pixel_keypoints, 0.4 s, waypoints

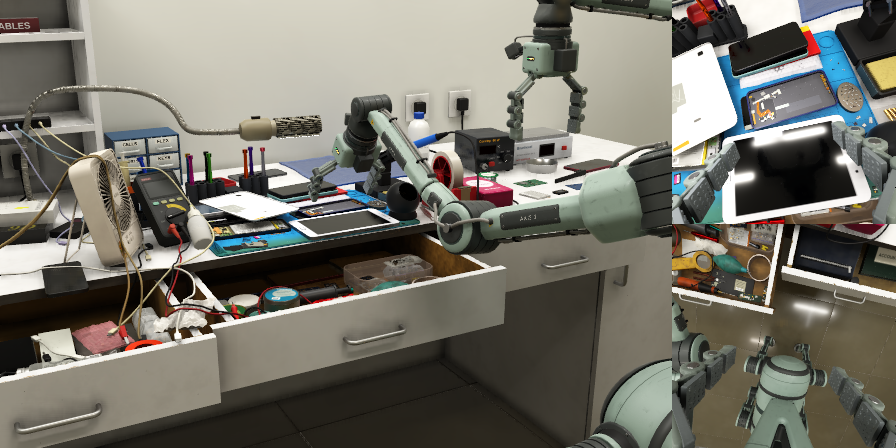R 369 -155 1325, 2 95 30, 90 -14 41, 116. L 9 -63 1595, -24 64 73, 90 -14 41, 116. Camera 475, -2 -95 -30

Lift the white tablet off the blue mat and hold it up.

R707274507670377507726375504 L517396500531449500474462500
